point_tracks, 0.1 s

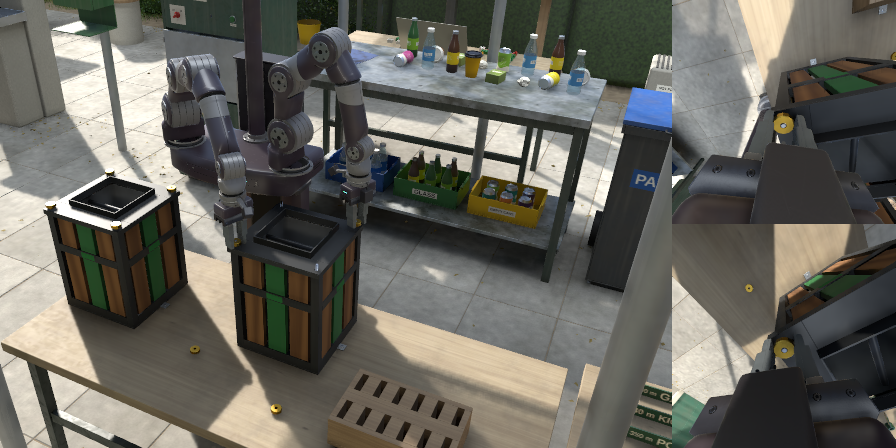R -270 45 1767, -2 86 52, 73 -34 59, 29. L 59 -10 1866, -2 86 51, -76 32 -57, 29. Base. Camera 1323, 2 -86 -51
0: (232.2, 200.9, 1.705)
1: (227.2, 243.0, 1.752)
2: (242.2, 236.6, 1.782)
10: (357.3, 182.0, 1.805)
11: (349.3, 222.3, 1.852)
12: (362.0, 216.8, 1.880)
base: (0.000, 0.000, 0.000)

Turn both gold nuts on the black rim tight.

0: (232.5, 200.8, 1.705)
1: (231.8, 241.0, 1.761)
2: (238.3, 238.2, 1.774)
10: (357.5, 182.2, 1.805)
11: (352.6, 220.2, 1.864)
12: (359.1, 219.2, 1.869)
